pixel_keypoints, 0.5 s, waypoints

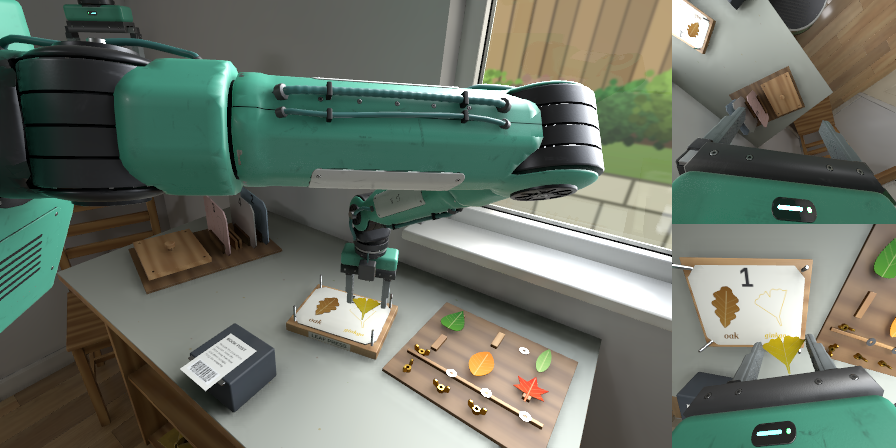R 66 161 810, -2 90 44, 98 12 -19, 62. L -471 -321 794, -2 90 44, -100 -1 -2, 110. Base. Camera 614, 1 -90 -45

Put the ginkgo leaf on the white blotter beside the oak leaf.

R530543592511608579543610594 L262174501 B500500500
